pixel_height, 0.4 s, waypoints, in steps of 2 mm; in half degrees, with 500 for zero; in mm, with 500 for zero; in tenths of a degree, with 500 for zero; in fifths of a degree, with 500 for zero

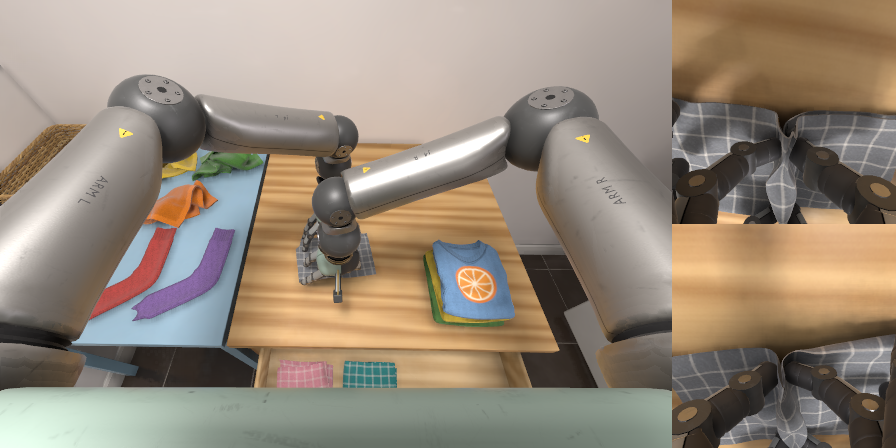R 4 626 301, 0 98 19, -100 1 -7, 2, tips 0 -12 143, 23 84 143, 0 7 144, -23 78 145. L -6 626 392, 0 98 -20, 100 1 7, 2, tips 0 12 143, 23 -78 145, 0 -8 144, -23 -77 145. Base. Head 0 54. Camera 1450, 0 82 58, 100 0 0

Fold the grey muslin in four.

R337265423500500500498t500506498i500504497m500493498r500500500 L333234423500500499498t500495498i500501500m500507497r500500500 B500499500 E500500
